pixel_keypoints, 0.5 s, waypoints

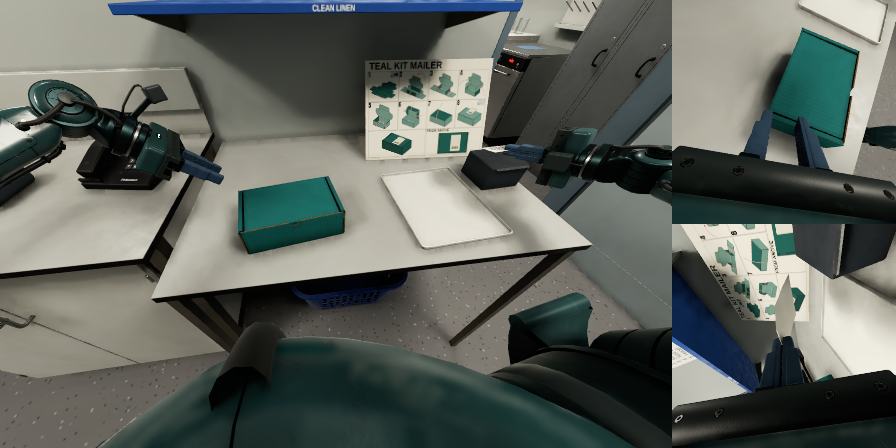R 412 -174 527, -57 -41 72, 6 85 53, 0. L -255 -107 473, 63 26 73, 45 65 -62, 28. Base. Head -17 46. Camera 416, 0 -69 -72

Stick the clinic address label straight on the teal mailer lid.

R645412464589391467588400461 L308378500 E501499
